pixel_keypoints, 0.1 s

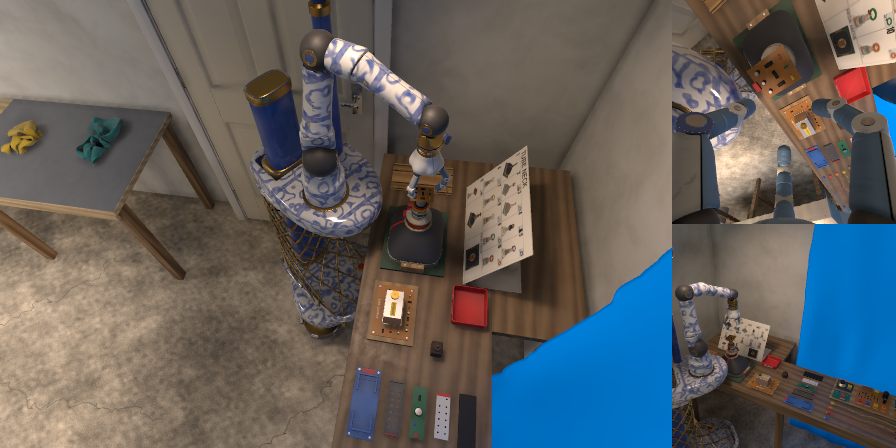R 250 -113 1210, 8 53 85, 31 79 -52, 69, tips 0 -43 147, 36 21 146, -37 21 147. Base. Camera 1366, -8 -53 -84

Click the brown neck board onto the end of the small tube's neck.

R587407481576430485591469480t500500500i501500500m499501500 B500500500
